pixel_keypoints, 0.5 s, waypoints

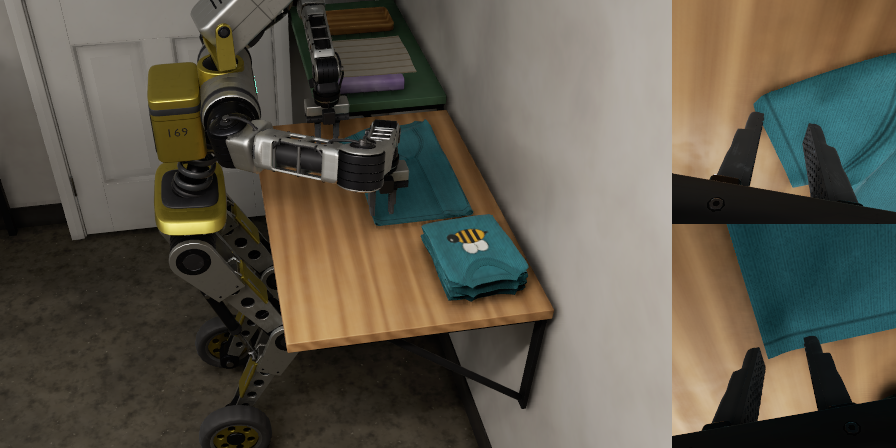R 108 -36 1854, 0 78 63, 99 -10 13, 33. L -24 -222 2082, 0 78 63, 99 -11 13, 34. Base. Camera 1186, 0 -78 -63

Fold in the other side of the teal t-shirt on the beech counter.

R543430510530493509552489509 L490330509
